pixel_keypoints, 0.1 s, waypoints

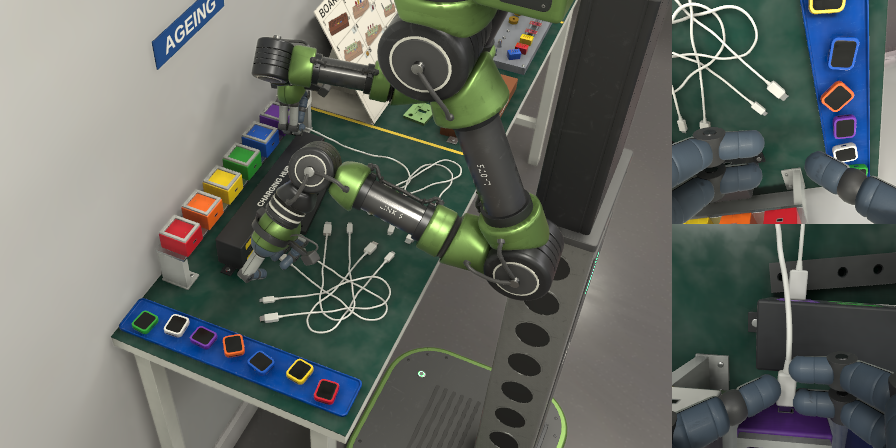R -80 -210 1855, 9 68 72, -29 71 -64, 6, tips 0 -11 129, 12 12 130, -12 12 130. L -112 79 1477, -14 58 80, -69 52 -50, 25, tips 0 22 130, 12 -21 131, -12 -21 131. Base. Camera 1292, 0 -69 -72

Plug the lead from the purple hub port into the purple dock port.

R451280502459344500456353502t500506496i500494497m500494497 L440508500424579500444554501t500500500i500500500m500500500 B500500500
